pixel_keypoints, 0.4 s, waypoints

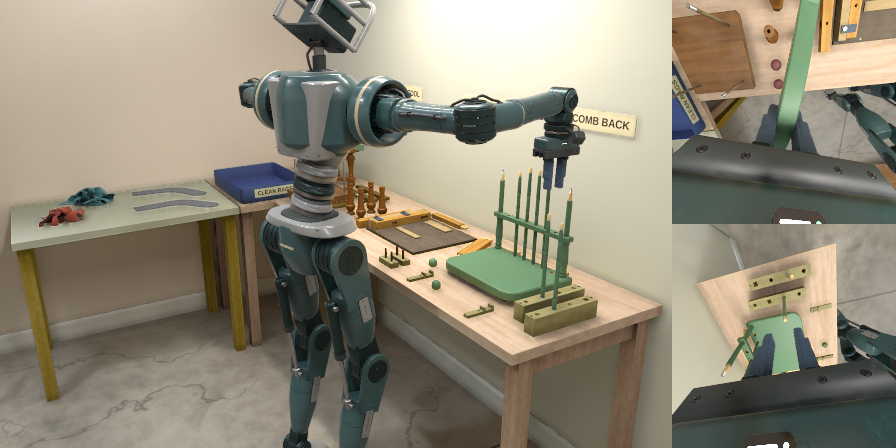R 547 -101 1540, 2 95 31, -90 16 -42, 28. L -46 -341 2389, 4 95 31, 14 30 -94, 19. Base. Camera 765, -3 -95 -31

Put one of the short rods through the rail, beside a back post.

R715435523 L486322500488369504487367496 B500500500
